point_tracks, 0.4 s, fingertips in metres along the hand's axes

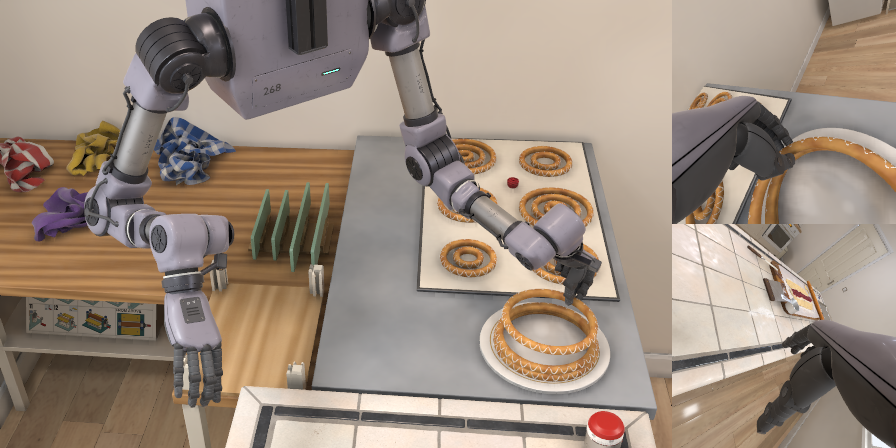R -226 240 1382, -22 87 44, 53 49 -70, 96, tips 15 -12 123, 26 105 124, 5 106 125, -16 106 122, -40 102 103. L 486 150 1764, -8 87 49, -69 31 -66, 9, tips 15 -35 123, 21 -59 125, 5 -59 124, -12 -43 56, -28 -40 51. Base. Camera 1253, -3 -81 -59
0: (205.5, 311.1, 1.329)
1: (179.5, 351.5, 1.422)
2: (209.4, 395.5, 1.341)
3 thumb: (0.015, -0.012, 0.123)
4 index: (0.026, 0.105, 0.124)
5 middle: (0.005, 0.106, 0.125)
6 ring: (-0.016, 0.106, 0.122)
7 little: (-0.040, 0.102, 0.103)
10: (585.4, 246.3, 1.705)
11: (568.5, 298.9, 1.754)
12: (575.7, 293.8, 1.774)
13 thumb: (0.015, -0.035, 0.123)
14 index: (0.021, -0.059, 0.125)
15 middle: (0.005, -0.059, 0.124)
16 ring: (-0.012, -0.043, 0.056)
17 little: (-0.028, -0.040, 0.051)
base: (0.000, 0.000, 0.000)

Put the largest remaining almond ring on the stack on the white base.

10: (583.2, 256.0, 1.709)
11: (568.5, 305.7, 1.768)
12: (573.6, 301.6, 1.780)
13 thumb: (0.016, -0.049, 0.118)
14 index: (0.022, -0.054, 0.123)
15 middle: (0.005, -0.054, 0.123)
